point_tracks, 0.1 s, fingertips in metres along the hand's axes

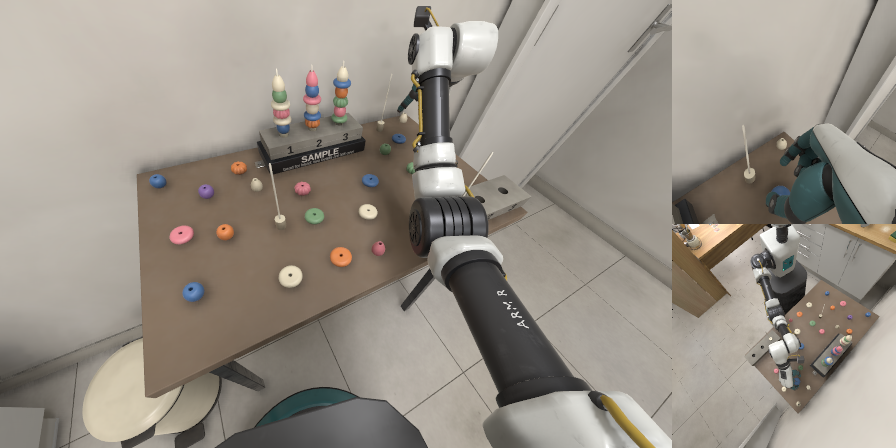R 183 -315 637, -46 32 83, 54 -64 55, 22, tips 15 21 125, 15 73 126, 6 44 74, -10 40 66, -21 39 60. Base. Head -14 37. Camera 409, 6 -61 -79
0: (443.5, 62.6, 0.538)
1: (402.1, 105.3, 0.625)
2: (408.3, 99.3, 0.648)
3 thumb: (0.015, 0.021, 0.125)
4 index: (0.015, 0.073, 0.126)
5 middle: (0.006, 0.044, 0.074)
6 ring: (-0.010, 0.040, 0.066)
7 little: (-0.021, 0.039, 0.060)
base: (0.000, 0.000, 0.000)
head: (-0.247, 0.640)

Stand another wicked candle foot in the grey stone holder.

0: (431.7, 73.1, 0.567)
1: (393.5, 110.6, 0.659)
2: (401.0, 105.1, 0.680)
4 index: (0.015, 0.072, 0.126)
